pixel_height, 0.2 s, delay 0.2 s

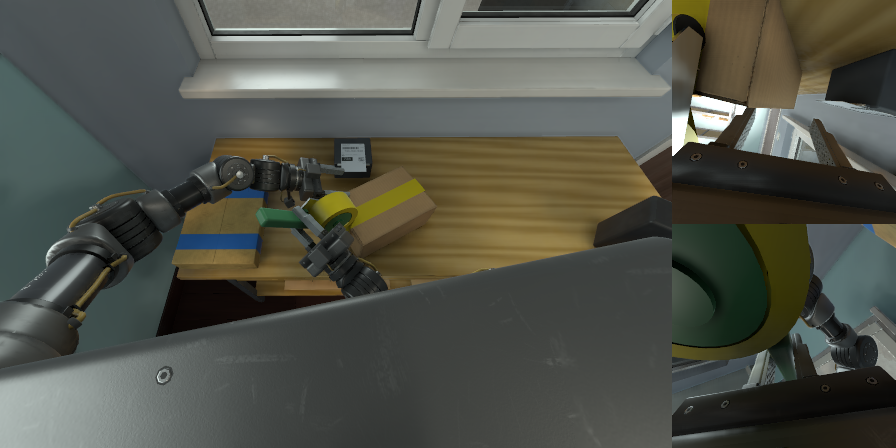R -86 461 255, -70 -32 64, -64 67 -36, 22. L 18 573 424, 92 36 16, -17 1 99, 72. Base. Camera 691, 0 89 46, 100 0 0

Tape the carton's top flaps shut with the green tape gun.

R304205251491500515487 L341181122500500502500 B500500500
